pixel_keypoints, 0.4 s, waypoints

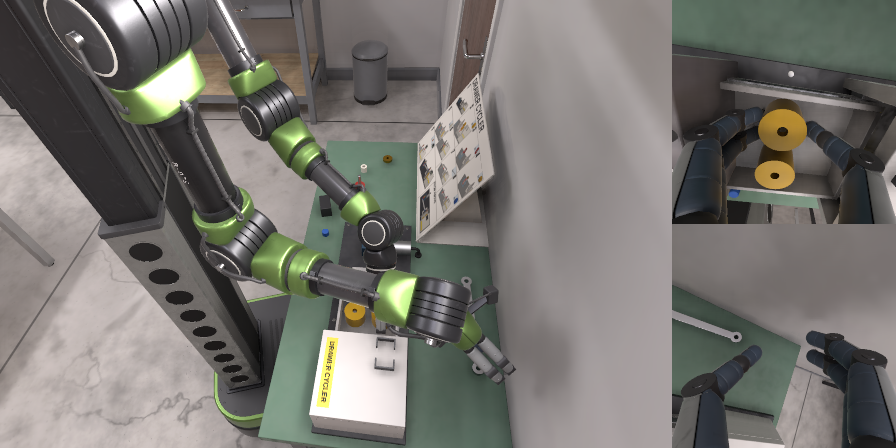R 266 231 702, 65 63 42, 24 35 -91, 48, tips 0 -33 145, 12 32 147, -12 32 147. L 104 208 928, 9 64 76, -8 77 -63, 44, tips 0 31 145, 12 -31 147, -12 -30 147. Base. Camera 901, -8 -64 -76

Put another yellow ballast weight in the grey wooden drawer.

R615643500639678503664719496t500500500i500500500m500500500 L544592495544655493544611498t500502500i500499500m500499500 B500500500
